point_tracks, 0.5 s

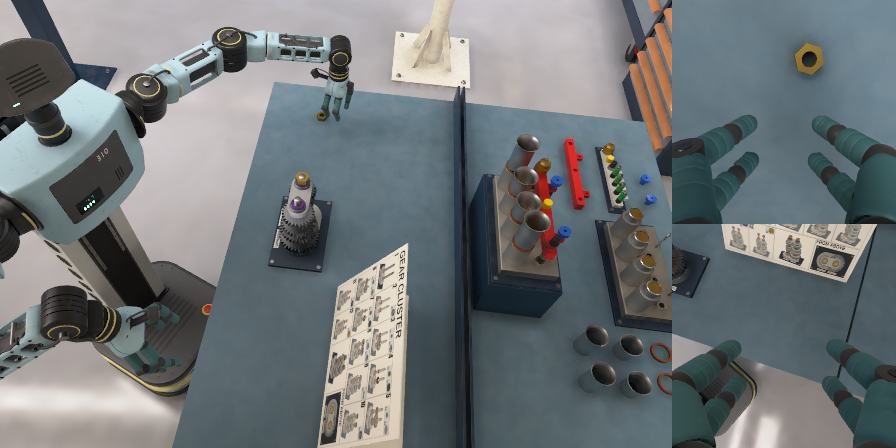R -323 227 974, 47 39 79, 20 83 -53, 70, tips 19 -43 130, 19 43 131, -19 43 131, -19 -42 131. L 4 -366 1630, -3 56 83, 45 -73 51, 44, tips 18 31 131, 19 -30 131, -19 -30 131, -19 30 131. Base. Camera 2113, 3 -55 -83
0: (115.1, 327.2, 0.879)
1: (165.2, 320.1, 0.998)
2: (166.4, 364.7, 0.951)
3: (0.019, -0.043, 0.130)
4: (0.019, 0.043, 0.131)
5: (-0.019, 0.043, 0.131)
6: (-0.019, -0.042, 0.131)
10: (337.5, 78.6, 1.530)
11: (340.6, 102.2, 1.646)
12: (331.6, 114.7, 1.613)
13: (0.018, 0.031, 0.131)
14: (0.019, -0.030, 0.131)
15: (-0.019, -0.030, 0.131)
16: (-0.019, 0.030, 0.131)
base: (0.000, 0.000, 0.000)

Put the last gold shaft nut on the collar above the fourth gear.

0: (115.1, 327.3, 0.879)
1: (165.3, 320.1, 0.998)
2: (166.4, 364.9, 0.951)
3: (0.019, -0.044, 0.130)
4: (0.019, 0.044, 0.131)
5: (-0.019, 0.042, 0.131)
6: (-0.019, -0.044, 0.131)
10: (327.8, 73.2, 1.579)
11: (329.2, 95.7, 1.696)
12: (325.0, 109.1, 1.661)
15: (-0.019, -0.031, 0.131)
